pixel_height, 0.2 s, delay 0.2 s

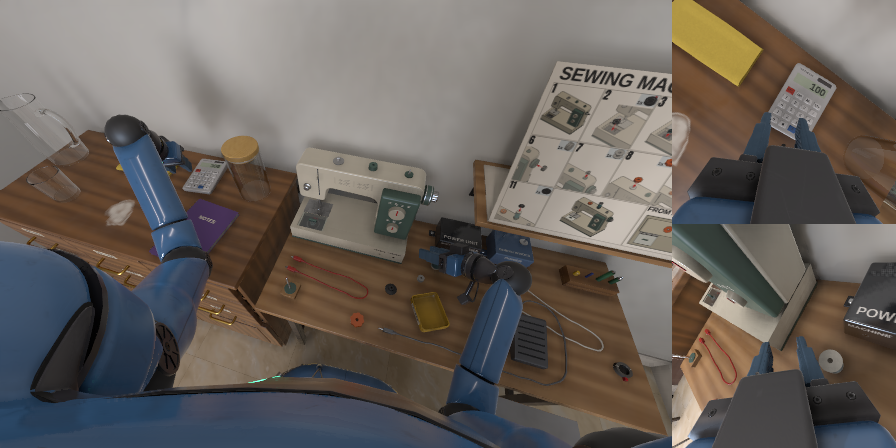R 273 662 375, -51 59 62, 86 34 38, 36. L -471 529 596, -9 87 49, 98 0 18, 36. Base. Camera 757, 0 81 59, 100 0 0

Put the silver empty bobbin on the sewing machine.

R425269071474539466500 L179166228 B500500500
